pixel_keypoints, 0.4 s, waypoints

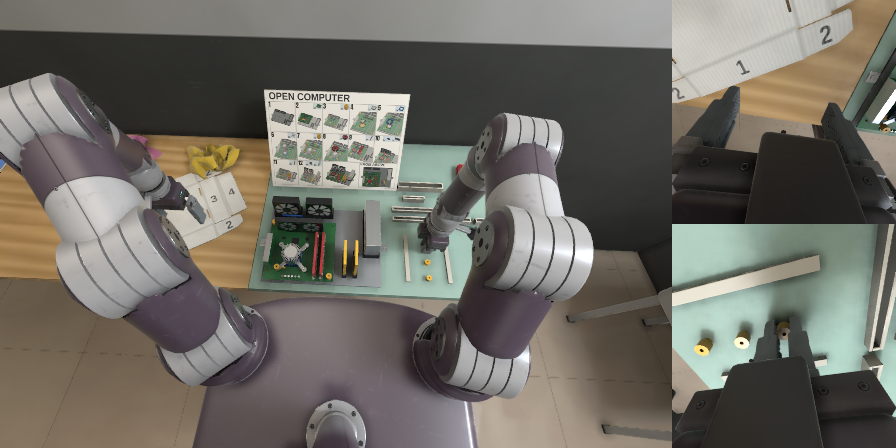R 270 68 870, 0 49 87, 9 -87 48, 14. L -402 -19 758, 0 48 88, 100 5 -2, 94. Base. Camera 807, 0 -48 -88

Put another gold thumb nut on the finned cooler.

R603495460590530469589521462 L321448501367489500325486500 B500500500
